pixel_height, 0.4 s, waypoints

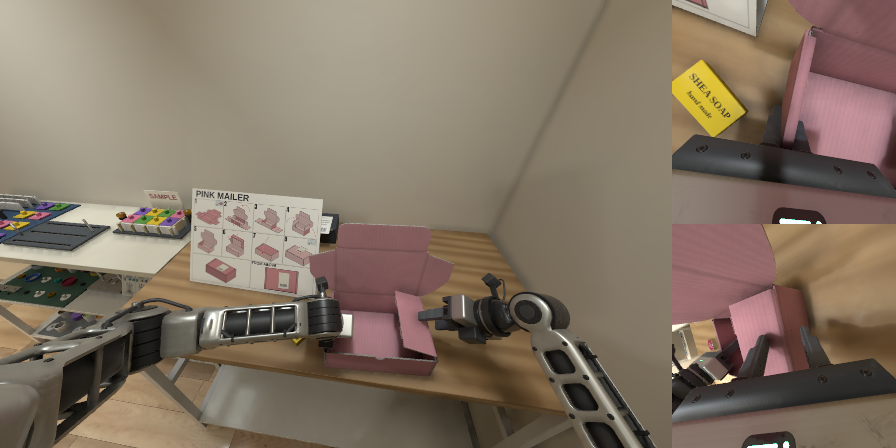R 224 484 301, -49 77 41, 83 56 -7, 45. L -15 554 322, 3 90 43, 100 0 -8, 9. Base. Camera 574, 0 57 82, 100 0 0

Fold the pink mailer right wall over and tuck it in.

R421320085505504480501 L329332003503499500491 B500500500
